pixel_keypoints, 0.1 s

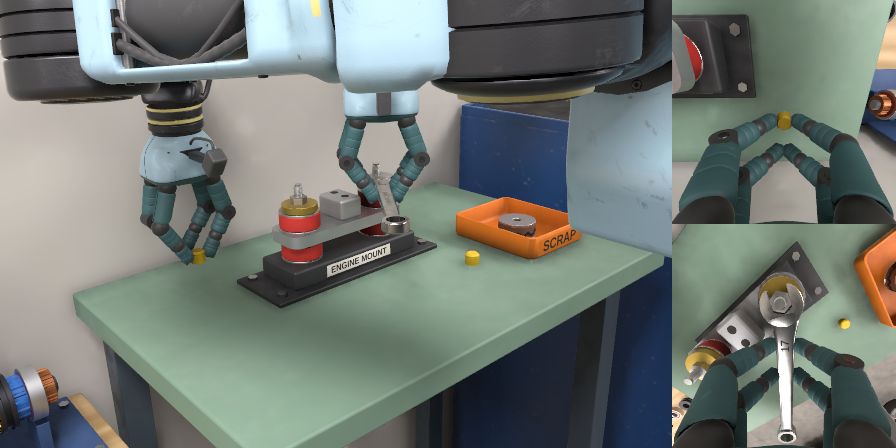R 53 -43 800, 4 95 32, 100 -4 0, 13, tips 19 -14 130, 19 16 131, -19 15 131, -19 -12 130. L -169 23 804, 3 94 34, -78 24 -58, 12, tips 19 14 131, 19 -14 132, -19 -6 131, -19 6 130. Base. Camera 346, -4 -94 -35

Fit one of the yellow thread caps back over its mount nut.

R540285498532442498550441498t500519491i499465479m499465478r499529483 L341380499345534504360526495t500495498i500511496m500507497r500493497 B500500500
